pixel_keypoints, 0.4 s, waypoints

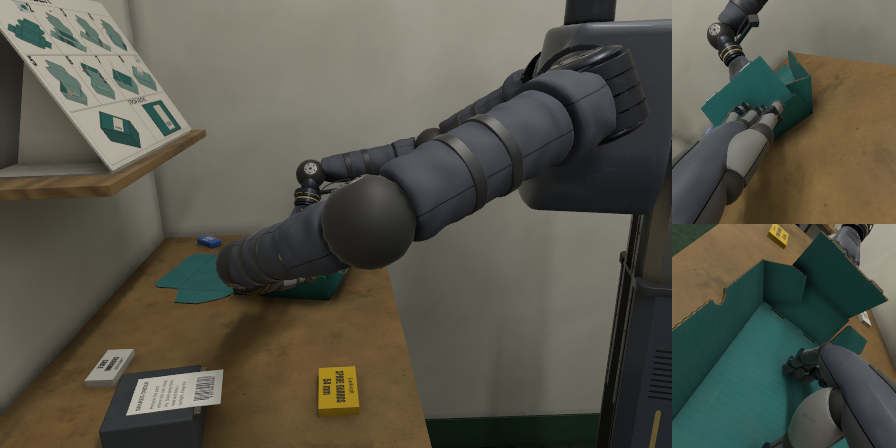R -67 95 1231, 2 96 30, -23 29 -93, 89, tips 15 -5 124, 21 99 125, 4 99 126, -12 100 122, -28 98 106. L -96 166 958, 8 84 54, -14 55 -82, 34, tips 55 -104 74, 27 -143 97, 5 -163 86, -18 -145 97, -40 -123 85. Base. Camera 487, -4 -95 -31

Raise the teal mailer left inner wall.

R470497507478558501467580512t498514502i500500500m501497502r500500500l500502499 L445538559449629546456607542t500500500i500500500m500506510l500500499 B500500500
